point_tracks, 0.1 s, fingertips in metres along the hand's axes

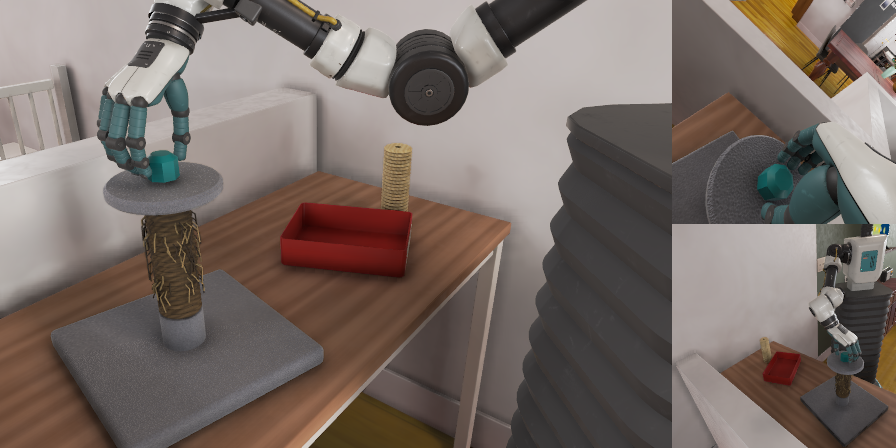R -217 -82 690, -1 90 44, -47 39 -79, 48, tips 16 15 125, 21 79 126, 4 77 125, -13 78 121, -28 81 110. Base. Camera 536, 1 -90 -44
0: (145.3, 56.8, 0.637)
1: (178.5, 149.0, 0.717)
2: (138.4, 165.3, 0.663)
3 thumb: (0.016, 0.015, 0.125)
4 index: (0.021, 0.079, 0.126)
5 middle: (0.004, 0.077, 0.125)
6 ring: (-0.013, 0.078, 0.121)
7 little: (-0.028, 0.081, 0.110)
base: (0.000, 0.000, 0.000)

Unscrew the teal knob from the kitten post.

0: (145.2, 56.5, 0.636)
1: (185.7, 151.9, 0.706)
2: (131.5, 162.0, 0.671)
3 thumb: (0.015, 0.016, 0.125)
4 index: (0.021, 0.078, 0.126)
5 middle: (0.004, 0.078, 0.125)
6 ring: (-0.012, 0.078, 0.121)
base: (0.000, 0.000, -0.001)
